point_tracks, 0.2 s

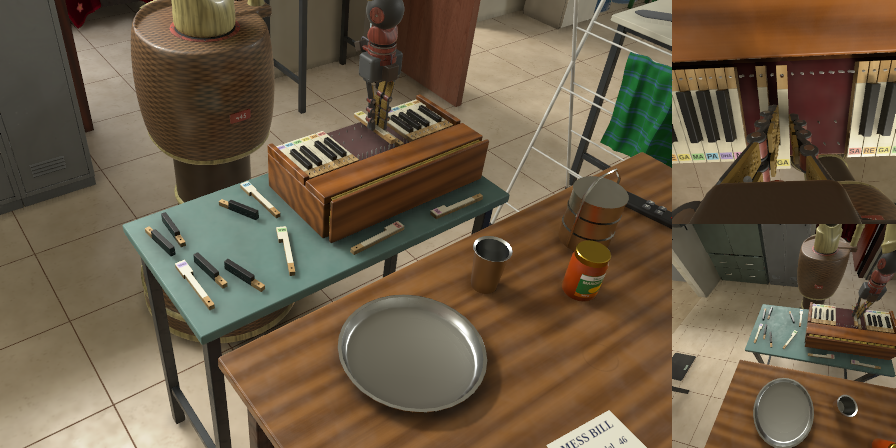R 97 -251 1608, -4 77 63, -82 34 -47, 12. Base. Camera 975, 4 -77 -64
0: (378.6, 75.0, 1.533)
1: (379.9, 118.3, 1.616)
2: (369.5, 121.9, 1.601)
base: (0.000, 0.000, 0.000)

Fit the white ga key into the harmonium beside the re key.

0: (378.3, 76.7, 1.534)
1: (377.7, 120.5, 1.615)
2: (371.2, 122.7, 1.605)
